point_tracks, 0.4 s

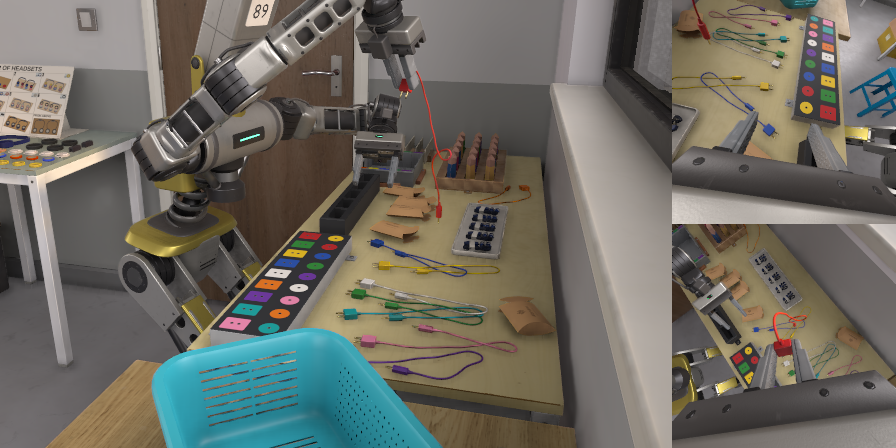R 127 -263 1204, 34 69 64, 77 19 -61, 22. L 86 -101 1511, -18 88 -44, -97 -9 23, 70. Base. Camera 1320, 0 -94 -34
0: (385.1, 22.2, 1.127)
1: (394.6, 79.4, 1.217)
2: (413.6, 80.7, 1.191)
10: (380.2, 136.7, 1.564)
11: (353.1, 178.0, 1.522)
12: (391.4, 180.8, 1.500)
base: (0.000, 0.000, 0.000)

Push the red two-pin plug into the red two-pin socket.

0: (348.1, 3.0, 1.116)
1: (356.6, 55.5, 1.217)
2: (366.8, 55.8, 1.210)
10: (379.9, 137.5, 1.562)
11: (352.7, 178.8, 1.519)
12: (391.1, 181.5, 1.498)
